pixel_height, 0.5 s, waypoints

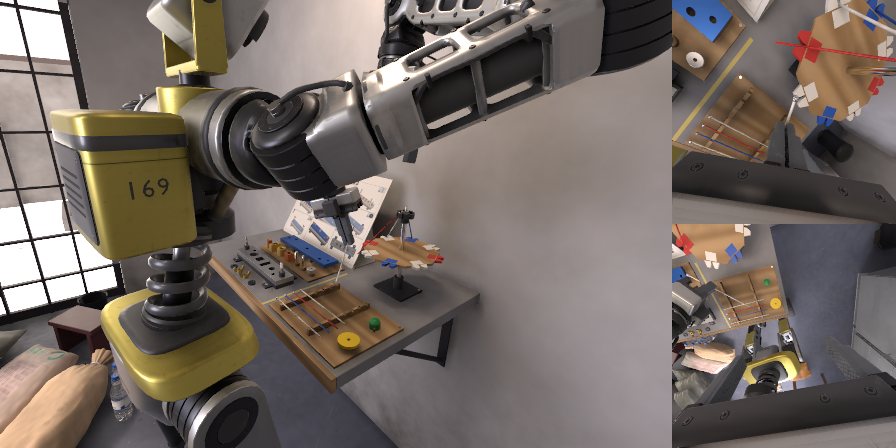R 77 58 548, -14 98 -11, 62 0 -79, 110. L 40 297 748, 33 94 -6, 87 -33 -37, 2. Base. Camera 454, 1 32 95, 100 -3 0

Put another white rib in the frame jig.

R381150395 L370218205548577493498 B500500500
